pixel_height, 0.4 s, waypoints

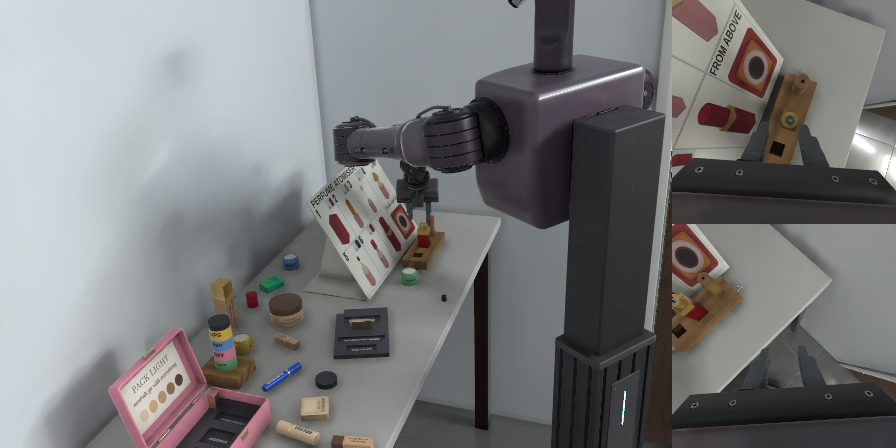R 393 825 1857, -20 89 40, 89 0 45, 34. L 159 841 1853, 6 92 40, 99 0 -14, 37. Base. Camera 971, -4 42 91, 100 9 0

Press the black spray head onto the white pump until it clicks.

R488221127499472500500 L400216163501479500513 B500500500
